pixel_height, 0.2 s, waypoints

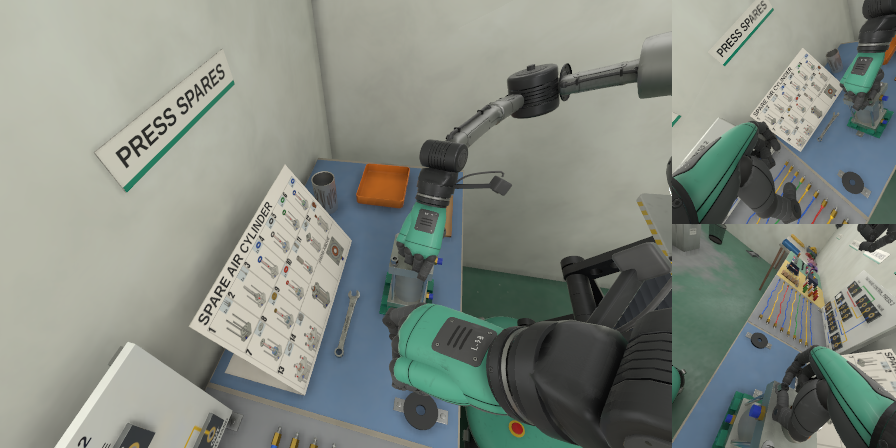R 124 546 359, 1 100 -1, -42 -1 -91, 2, tips 18 34 106, 18 58 107, 7 45 63, -10 43 56, -22 41 51. L 69 367 116, -1 100 0, 77 1 -64, 32, tips 16 -15 108, 16 -79 108, 6 -43 74, -10 -40 66, -21 -39 59. Base. Camera 729, -7 74 67, 100 10 0

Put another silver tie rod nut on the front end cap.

R424268181500500500501t500499500i500501500m500499501r500500500l500500500 L432365362t500500500i500500500m500500500r500500500l500500500 B500500500
